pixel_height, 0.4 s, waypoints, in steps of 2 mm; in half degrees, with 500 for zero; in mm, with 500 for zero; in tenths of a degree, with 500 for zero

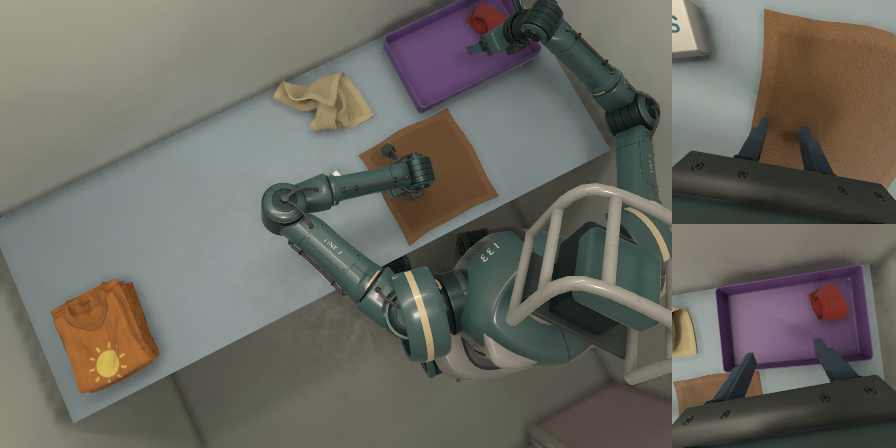R 361 1082 582, -21 93 31, 84 0 54, 80. L 173 1224 258, -4 100 5, 89 1 45, 42. Base. Camera 2061, 0 99 13, 100 0 0

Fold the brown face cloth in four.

R457073474492504495490 L417193423498499499500 B500500500
